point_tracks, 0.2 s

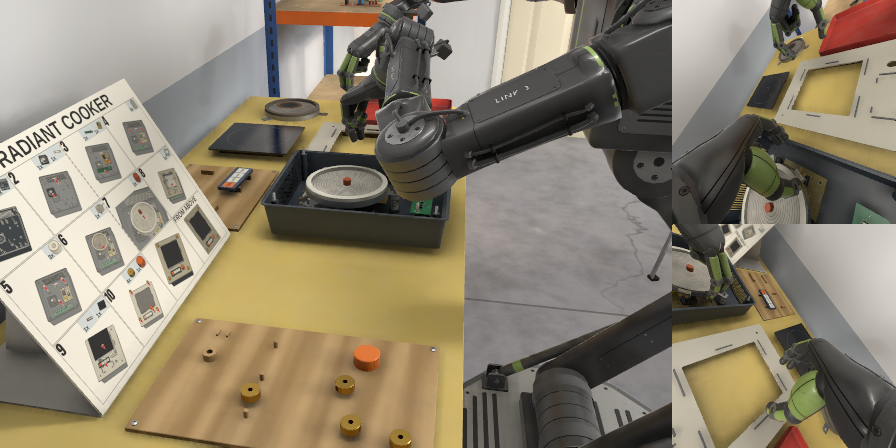R 68 -301 1348, 0 88 47, -94 15 -29, 61, tips 15 9 124, 23 85 126, 6 85 125, -10 40 66, -22 40 59. L 65 -159 1144, 0 89 46, 62 36 -70, 61, tips 15 -9 124, 24 -85 126, 6 -85 125, -10 -40 66, -21 -39 59. Base. Camera 506, 0 -88 -47
0: (367.4, 30.9, 1.291)
1: (382.7, 85.2, 1.360)
2: (348.8, 88.5, 1.336)
3: (0.015, 0.009, 0.124)
4: (0.023, 0.085, 0.126)
5: (0.006, 0.085, 0.125)
6: (-0.010, 0.040, 0.066)
7: (-0.022, 0.040, 0.059)
10: (371.2, 74.5, 1.088)
11: (384.2, 144.3, 1.116)
12: (355.8, 132.8, 1.172)
13: (0.015, -0.009, 0.124)
14: (0.024, -0.085, 0.126)
15: (0.006, -0.085, 0.125)
16: (-0.010, -0.040, 0.066)
17: (-0.021, -0.039, 0.059)
base: (0.000, 0.000, 0.000)

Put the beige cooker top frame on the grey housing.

0: (358.8, 37.5, 1.306)
1: (375.3, 91.2, 1.371)
2: (340.3, 93.6, 1.355)
3: (0.015, 0.009, 0.125)
4: (0.023, 0.084, 0.126)
7: (-0.021, 0.040, 0.060)
10: (375.9, 71.4, 1.102)
11: (386.0, 141.1, 1.128)
12: (362.9, 128.2, 1.190)
13: (0.015, -0.008, 0.124)
14: (0.024, -0.086, 0.126)
17: (-0.021, -0.040, 0.059)
